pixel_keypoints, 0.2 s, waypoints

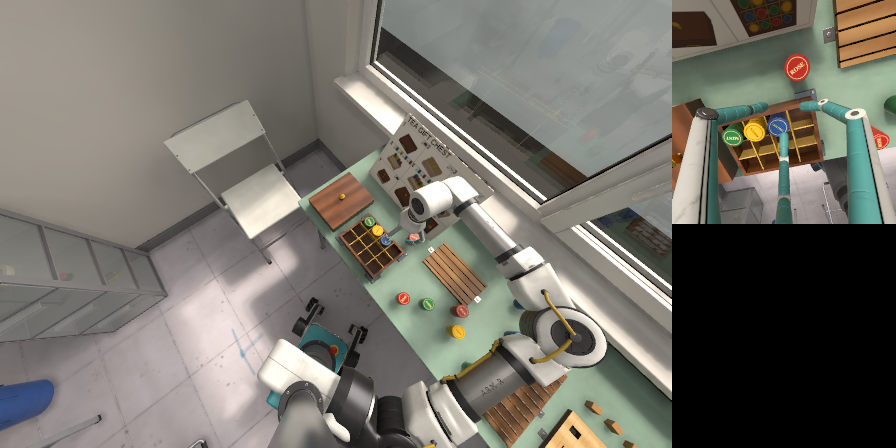R 239 44 845, 0 36 93, -13 93 -35, 55, tips 0 -34 199, 30 17 199, -30 17 200. Base. Camera 907, 0 -36 -93

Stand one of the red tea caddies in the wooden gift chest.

R587498512576500513576531508t500500500i499500500m501500500 B500500500
